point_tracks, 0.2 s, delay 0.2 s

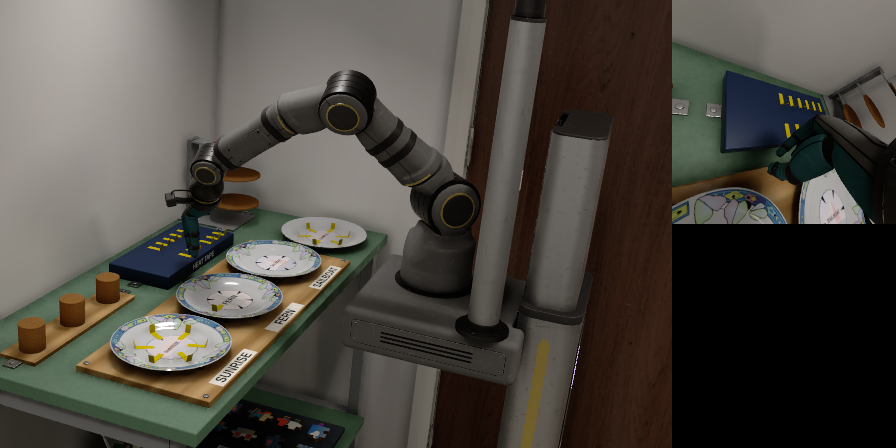R -289 53 1760, -1 98 20, -39 -19 90, 5, tips 12 27 105, 13 52 106, 6 37 62. Base. Camera 731, 8 -94 -34
0: (190.1, 190.7, 1.736)
1: (193.1, 250.8, 1.749)
2: (190.1, 248.2, 1.771)
3: (0.012, 0.027, 0.105)
4: (0.013, 0.052, 0.106)
5: (0.006, 0.037, 0.062)
base: (0.000, 0.000, 0.000)

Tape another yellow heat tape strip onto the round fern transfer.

0: (171.1, 170.7, 1.847)
1: (181.4, 225.6, 1.875)
2: (172.2, 224.7, 1.886)
